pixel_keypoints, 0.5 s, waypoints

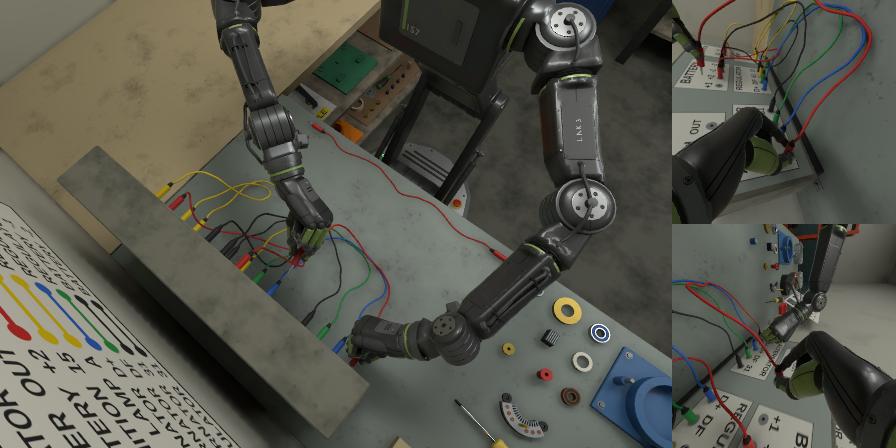R -65 50 731, -30 87 38, 90 39 -19, 1, tips 14 36 124, 16 59 126, 7 45 65, -10 42 58, -22 41 53. L 45 258 798, -36 73 58, 77 59 -26, 0, tips 15 -37 124, 16 -59 125, 7 -45 64, -10 -43 57, -22 -42 52. Base. Camera 922, -5 -37 -93

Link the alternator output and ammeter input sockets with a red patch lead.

R482451500459537500466543501t501509497i502491498m500500500r500500499l500500500 L547643498524701499518694497t501483494i503517493m500500500r500500499l500500499 B500500500
